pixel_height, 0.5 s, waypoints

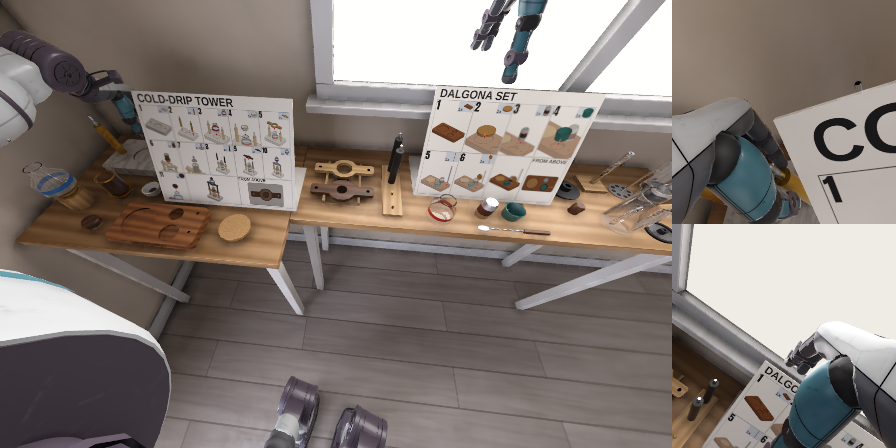R 294 172 489, -1 100 0, 1 0 100, 119, tips 21 -14 152, 30 130 154, 6 130 155. L -596 420 634, 1 100 0, 29 -1 -96, 17, tips 22 -32 153, 23 -84 154, 9 -54 92. Base. Camera 555, 0 83 55, 100 0 0

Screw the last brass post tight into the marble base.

R494054383t500500500i500500500m500500500 L145128135501435501499t500500500i500501500m499500501 B500500500
